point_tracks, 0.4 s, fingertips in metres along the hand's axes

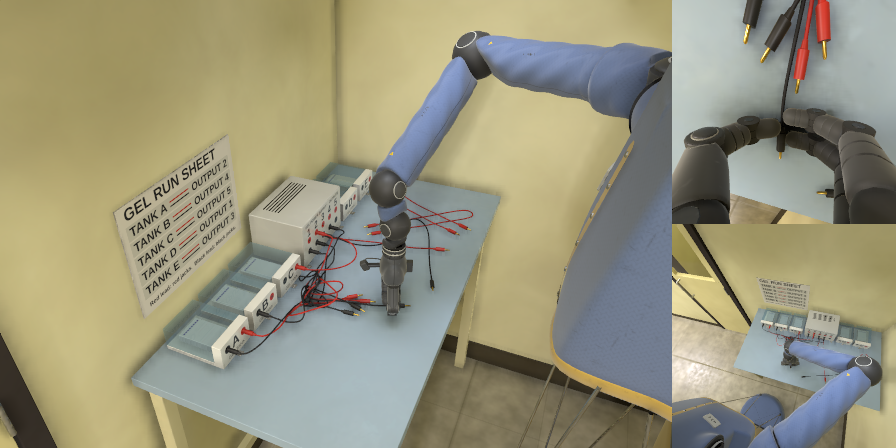R 150 221 1488, 2 83 55, 5 -55 83, 4, tips 0 -15 159, 15 8 161, -15 13 160. Base. Camera 1016, -2 -83 -55
0: (392.0, 269.9, 1.422)
1: (390.5, 307.7, 1.479)
2: (390.2, 301.8, 1.498)
3 thumb: (0.000, -0.015, 0.159)
4 index: (0.015, 0.008, 0.161)
5 middle: (-0.015, 0.013, 0.160)
base: (0.000, 0.000, 0.000)

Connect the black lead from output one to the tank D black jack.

0: (392.0, 270.1, 1.422)
1: (390.5, 307.3, 1.480)
2: (390.2, 302.3, 1.497)
3 thumb: (0.000, -0.012, 0.158)
4 index: (0.015, 0.006, 0.160)
5 middle: (-0.015, 0.010, 0.159)
